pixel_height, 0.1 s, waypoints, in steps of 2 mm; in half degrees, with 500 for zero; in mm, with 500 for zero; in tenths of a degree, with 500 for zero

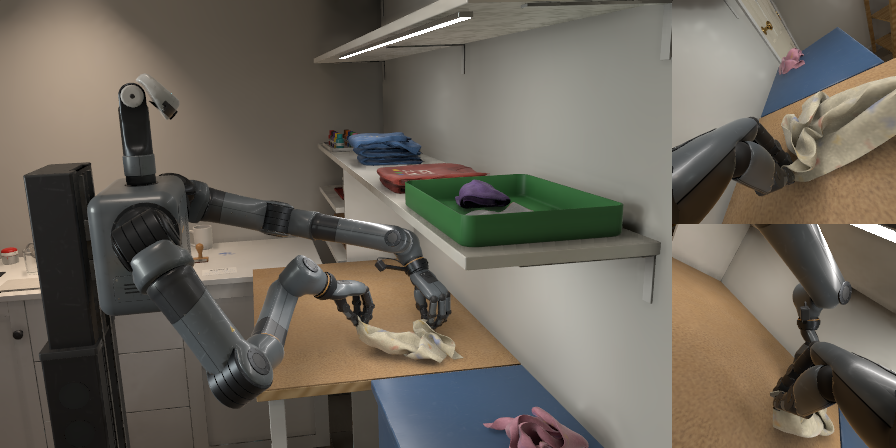R 32 557 1420, 28 94 19, 80 -34 50, 0, tips 16 37 125, 24 49 124, 6 50 126, -13 47 121. L 216 599 1462, 3 100 -3, -58 5 81, 0, tips 17 -39 124, 24 -50 125, 6 -47 125, -13 -48 121. Base. Camera 1463, -1 22 98, 100 4 0

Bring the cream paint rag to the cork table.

R357316453499500501500t506536483i498482492m500487493r499501500 L428319437498498499501t505468485i498520490m500509495r500500500 B500500500
